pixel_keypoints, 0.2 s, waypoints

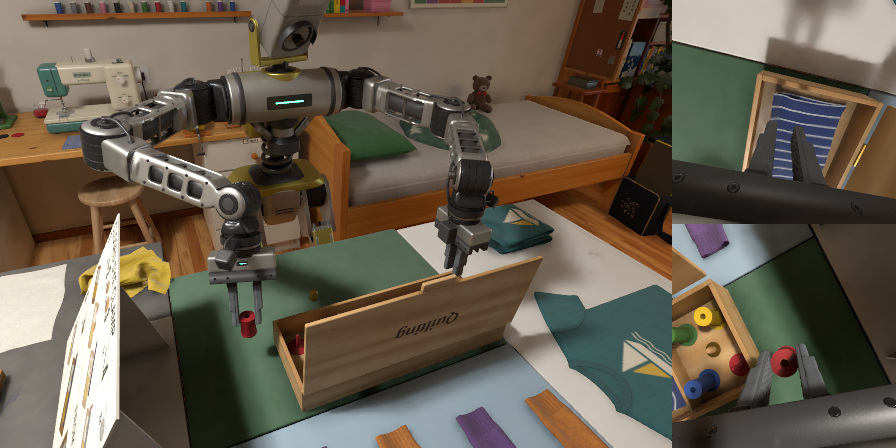R -158 165 743, 2 98 21, -99 6 -15, 27. L 246 90 878, -2 85 53, 40 50 -77, 17. Base. Camera 648, 3 -85 -53

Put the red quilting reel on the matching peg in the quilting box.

R423537508441630511420636507 L626489500621570500610555500 B500500500
